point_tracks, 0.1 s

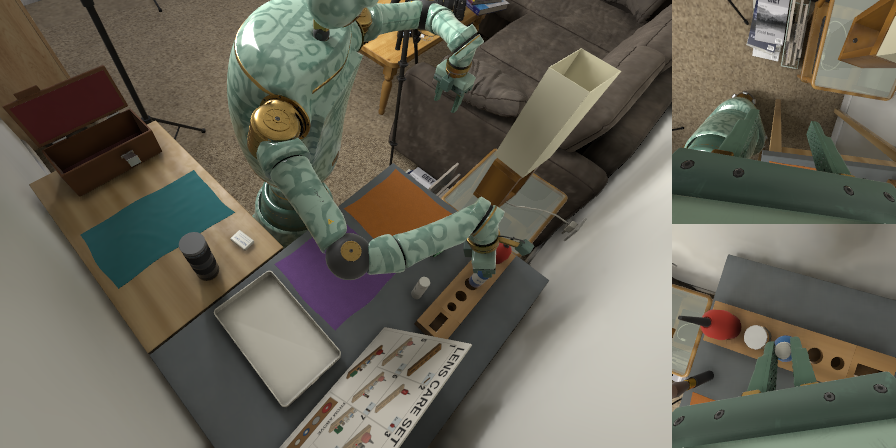R 379 112 901, 37 59 72, -26 81 -53, 17. L 354 -391 1158, 2 47 88, 66 66 -37, 60. Base. Camera 935, 6 -53 -85
0: (483.0, 241.3, 0.815)
1: (486.8, 261.2, 0.911)
2: (486.2, 274.3, 0.892)
10: (455.4, 70.0, 1.052)
11: (455.0, 108.2, 1.144)
12: (435.8, 95.0, 1.173)
base: (0.000, 0.000, 0.000)

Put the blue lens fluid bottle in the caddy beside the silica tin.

0: (480.8, 241.7, 0.822)
1: (484.6, 262.0, 0.918)
2: (484.0, 273.7, 0.900)
10: (455.5, 70.1, 1.052)
11: (455.1, 108.3, 1.144)
12: (435.9, 95.1, 1.173)
